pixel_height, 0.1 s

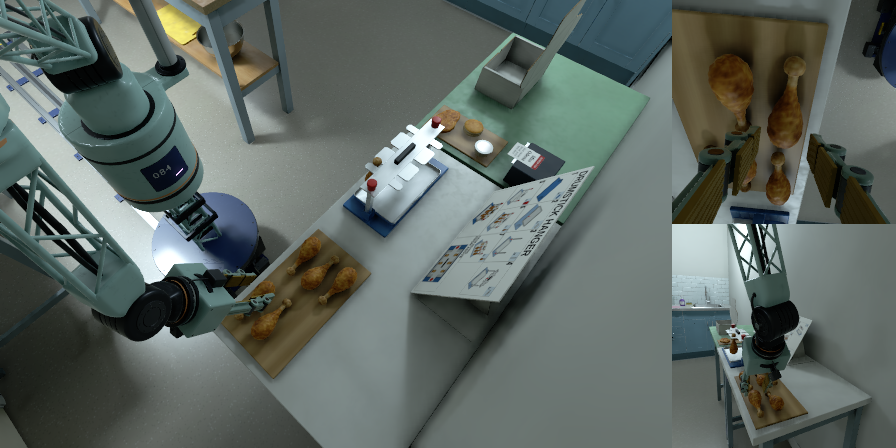R -200 873 285, 37 86 36, -70 0 71, 59. Base. Camera 956, 0 88 47, 100 1 0

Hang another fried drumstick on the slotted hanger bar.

R255289075500500500500 B500500500
